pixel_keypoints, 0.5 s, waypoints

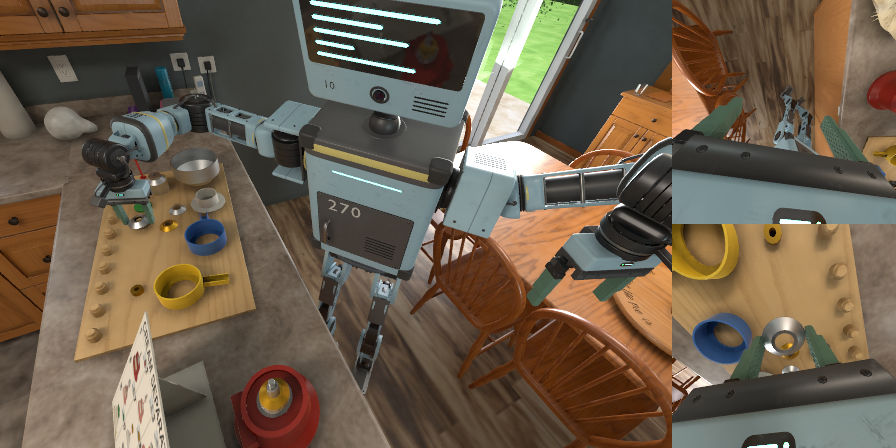R -558 -13 887, -7 72 69, -99 6 -16, 57. L 378 114 507, -6 72 69, -99 3 -12, 110. Base. Camera 797, 6 -72 -69

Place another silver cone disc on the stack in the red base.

R308485360340531385310547360 L781528500 B500500500
